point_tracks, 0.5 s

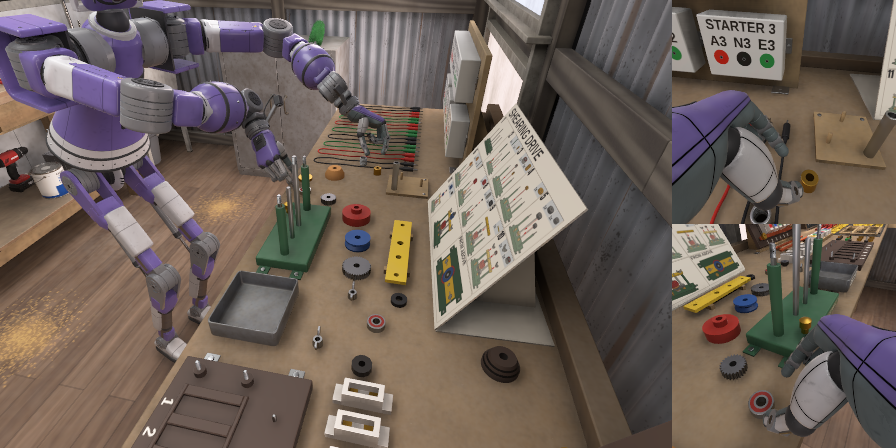R -112 -123 1008, 57 67 47, 0 58 -82, 26, tips 15 19 124, 15 75 125, 7 43 75, -10 40 66. L 114 -212 1118, 10 99 1, -98 10 -14, 19, tips 15 -23 124, 16 -70 125, 6 -44 74, -10 -40 66. Base. Camera 529, 0 -82 -58
0: (261.9, 140.8, 0.951)
1: (293.0, 172.0, 1.027)
2: (291.4, 180.4, 0.990)
3: (0.015, 0.019, 0.124)
4: (0.015, 0.075, 0.125)
5: (0.007, 0.043, 0.075)
6: (-0.010, 0.040, 0.066)
10: (370.3, 108.5, 1.117)
11: (368.0, 150.2, 1.115)
12: (380.9, 149.3, 1.121)
13: (0.015, -0.023, 0.124)
14: (0.016, -0.070, 0.125)
15: (0.006, -0.044, 0.074)
16: (-0.010, -0.040, 0.066)
base: (0.000, 0.000, 0.000)

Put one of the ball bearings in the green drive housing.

0: (273.5, 151.7, 0.969)
1: (303.2, 182.1, 1.042)
2: (302.2, 189.8, 1.009)
3: (0.015, 0.025, 0.124)
4: (0.015, 0.070, 0.125)
10: (370.4, 108.6, 1.117)
11: (368.0, 150.3, 1.115)
12: (380.9, 149.4, 1.121)
14: (0.015, -0.070, 0.125)
